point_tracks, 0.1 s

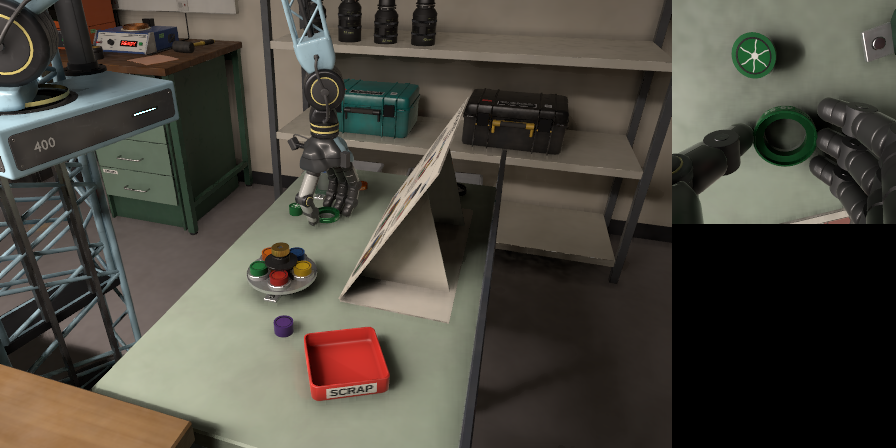R -23 -33 1141, 0 87 49, 66 -37 65, 55, tips 0 -39 175, 30 37 177, 0 39 178, -30 37 178. Camera 553, -1 -87 -49
0: (324.2, 158.9, 1.082)
1: (313.4, 214.5, 1.116)
2: (336.0, 202.9, 1.166)
3: (0.000, -0.039, 0.175)
4: (0.030, 0.037, 0.177)
5: (0.000, 0.039, 0.178)
6: (-0.030, 0.037, 0.178)

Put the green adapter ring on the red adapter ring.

0: (324.3, 158.5, 1.082)
1: (315.9, 212.9, 1.121)
2: (333.8, 203.7, 1.160)
3: (0.000, -0.031, 0.174)
4: (0.030, 0.033, 0.176)
5: (0.000, 0.032, 0.177)
6: (-0.030, 0.032, 0.177)
